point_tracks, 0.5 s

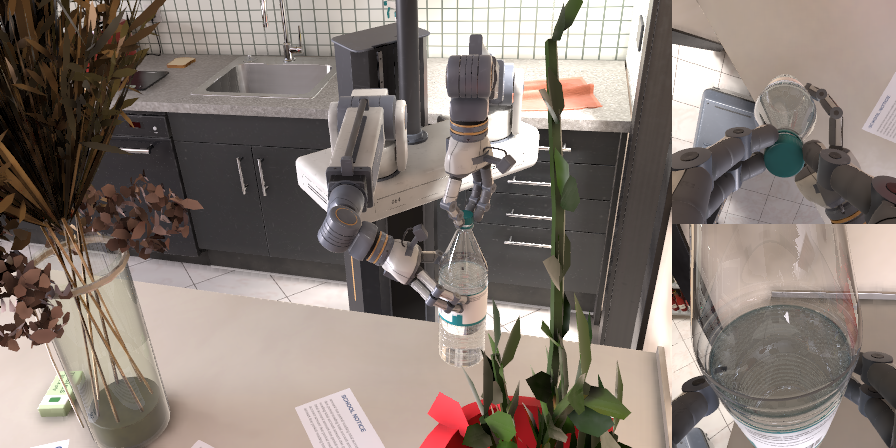R 225 115 1224, 90 43 8, -18 52 -83, 77, tips 0 -49 146, 12 46 146, -12 46 147. L 225 -17 1138, 9 85 52, -74 41 -53, 20, tips 0 21 145, 12 -12 146, -12 -19 146. Camera 918, -9 -85 -52
0: (399.5, 257.6, 1.215)
1: (458.5, 270.2, 1.264)
2: (456.9, 302.1, 1.183)
3: (0.000, -0.049, 0.146)
4: (0.012, 0.046, 0.146)
5: (-0.012, 0.046, 0.147)
10: (467.6, 149.5, 1.076)
11: (459.0, 217.7, 1.128)
12: (474.1, 208.4, 1.149)
13: (0.000, 0.021, 0.145)
14: (0.012, -0.012, 0.146)
15: (-0.012, -0.019, 0.146)

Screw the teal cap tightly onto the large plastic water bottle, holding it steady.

0: (399.5, 257.1, 1.214)
1: (458.5, 271.8, 1.257)
2: (457.2, 299.1, 1.188)
3: (0.000, -0.028, 0.144)
4: (0.012, 0.028, 0.145)
5: (-0.012, 0.029, 0.146)
10: (465.4, 151.4, 1.076)
11: (456.5, 214.2, 1.143)
12: (471.6, 215.2, 1.136)
13: (0.000, 0.008, 0.141)
14: (0.012, -0.006, 0.144)
15: (-0.012, -0.007, 0.142)
